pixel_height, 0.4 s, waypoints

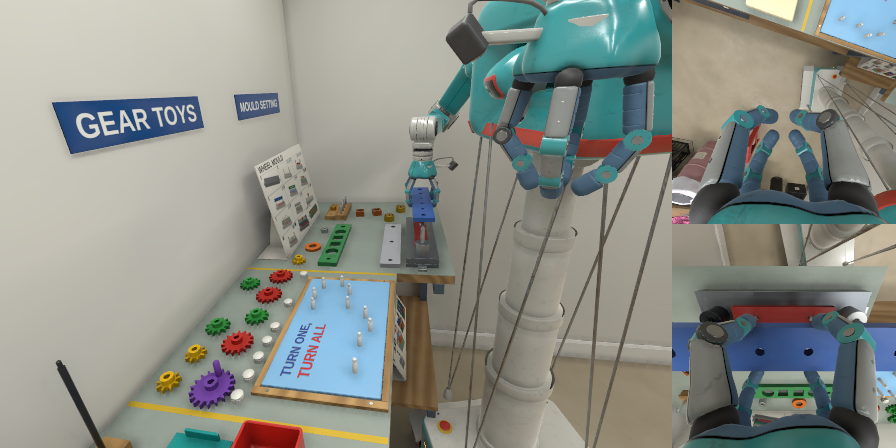R 244 327 964, 0 100 0, -83 0 -56, 78, tips 0 -47 123, 47 0 123, 0 44 123, -44 0 123. L 179 78 265, 0 100 0, -76 0 65, 21, tips 0 18 123, 18 0 123, 0 -17 123, -17 0 123. Base. Camera 477, -3 37 93, 100 7 0

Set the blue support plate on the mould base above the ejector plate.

R420204133500500500485t500528493i458503486m500459485r540503485 L556177398500500500501t500500499i500500500m500500500r499500500 B500500500
